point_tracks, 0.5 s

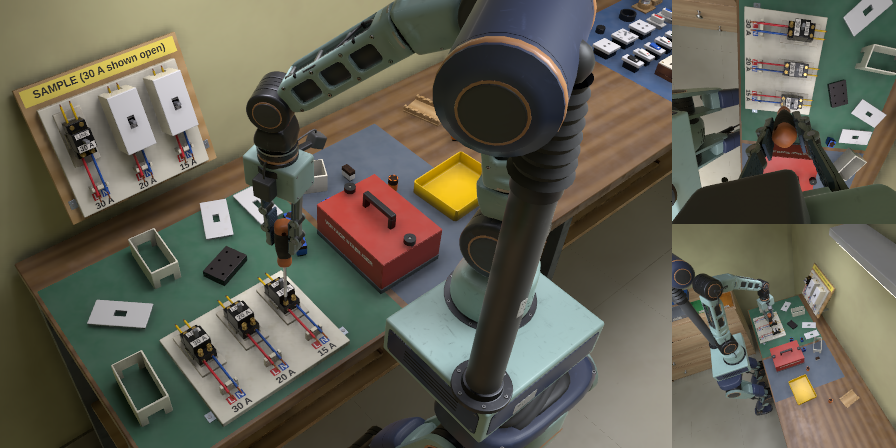R -89 22 1244, -1 70 71, -86 -36 35, 32. Base. Camera 1920, 1 -70 -71
0: (279.0, 183.8, 1.158)
1: (295.3, 241.6, 1.235)
2: (269.8, 230.3, 1.253)
base: (0.000, 0.000, 0.000)

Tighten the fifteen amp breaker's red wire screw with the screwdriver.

0: (279.0, 186.8, 1.155)
1: (281.6, 243.1, 1.233)
2: (283.8, 234.6, 1.247)
